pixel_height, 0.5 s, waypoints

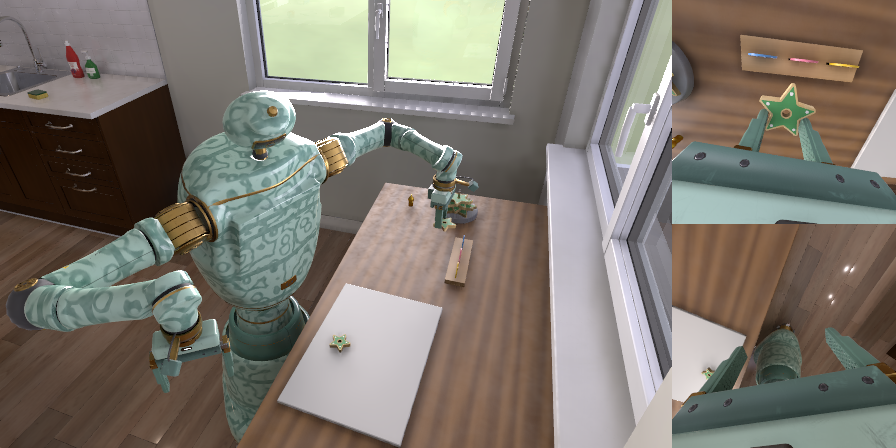R -292 721 551, -1 100 0, -96 -1 -28, 110. L 306 810 1193, 1 100 -2, -46 -1 -89, 43. Base. Camera 943, -2 56 83, 100 4 0

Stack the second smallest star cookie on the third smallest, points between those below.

R197376222 L453189133502464500497
